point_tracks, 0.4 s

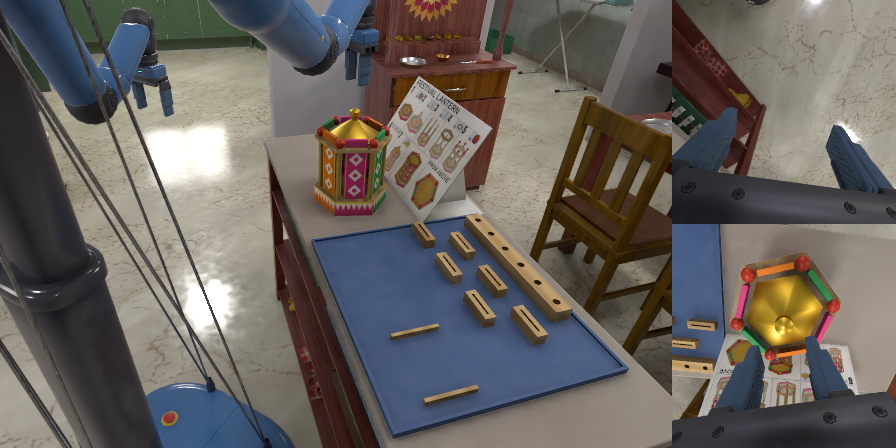R 54 -376 1181, -3 82 58, -56 -49 67, 44. L -515 -332 1306, -3 82 57, -87 -30 38, 94. Base. Camera 1535, 3 -82 -57
0: (358.6, 27.3, 1.112)
1: (363.5, 80.4, 1.160)
2: (348.8, 73.4, 1.203)
10: (145.2, 63.5, 1.237)
11: (139.8, 102.5, 1.328)
12: (168.7, 110.6, 1.284)
base: (0.000, 0.000, 0.000)

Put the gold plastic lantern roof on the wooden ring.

0: (358.7, 26.3, 1.111)
1: (363.6, 79.5, 1.159)
2: (348.8, 72.5, 1.202)
10: (145.3, 63.5, 1.237)
11: (139.9, 102.5, 1.328)
12: (168.8, 110.6, 1.284)
